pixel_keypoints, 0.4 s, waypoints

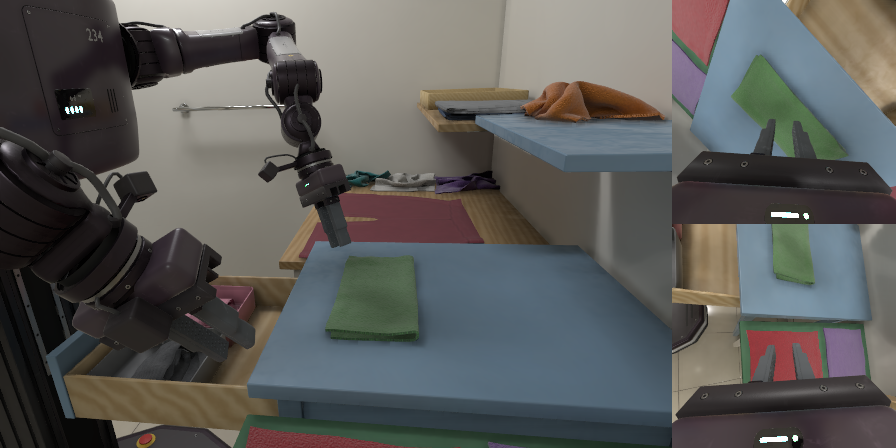R -103 113 392, 54 60 59, 84 -46 -29, 24. L 6 27 709, 32 95 3, -43 12 89, 24. Base. Camera 510, -4 -94 -33

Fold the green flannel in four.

R290574503 L492441384510536452517557396 B500500500
